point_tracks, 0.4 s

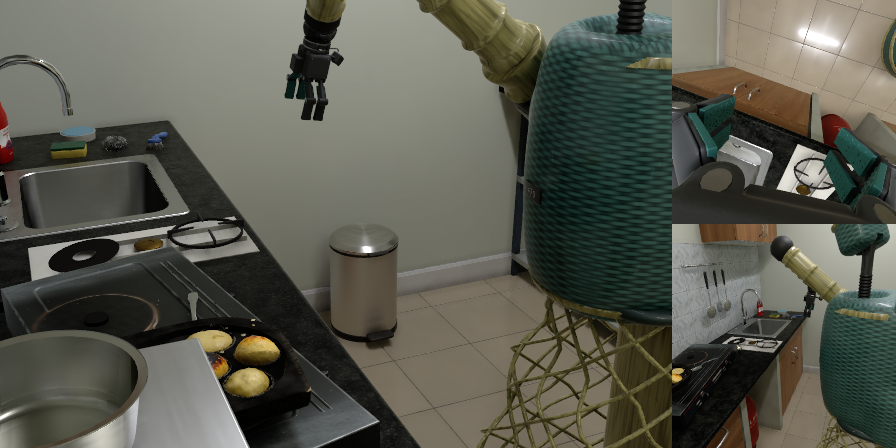R -79 -274 1990, -22 85 47, 35 52 -78, 112. Base. Camera 740, -1 -92 -39
0: (312.0, 60.0, 1.933)
1: (293.0, 96.7, 2.041)
2: (311.0, 119.6, 1.938)
base: (0.000, 0.000, 0.000)

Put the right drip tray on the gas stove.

0: (291.9, 61.6, 1.930)
1: (262.7, 87.7, 2.035)
2: (282.1, 120.4, 1.953)
